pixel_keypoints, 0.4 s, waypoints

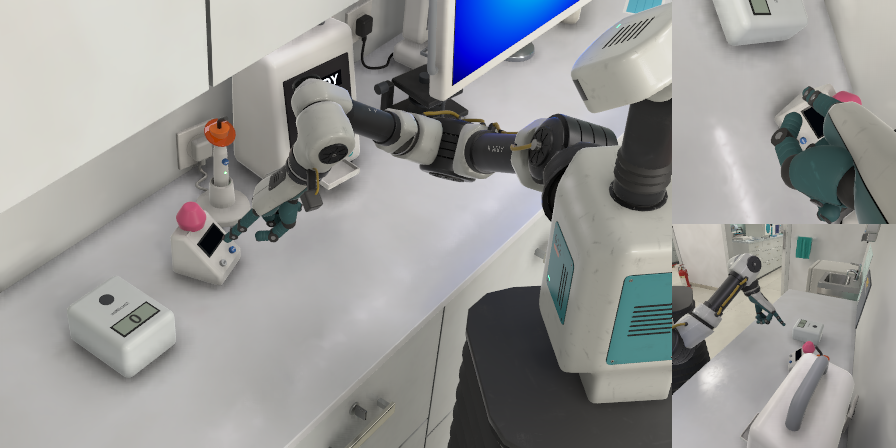R -73 18 1764, 22 64 73, -97 9 22, 0, tips 38 83 86, 27 142 99, 6 32 74, -8 26 75, -17 29 90. Camera 2140, 4 -76 -65

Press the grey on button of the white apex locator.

R435451539468520535456522537t500500500i501505494m500503496r499502494l504500496
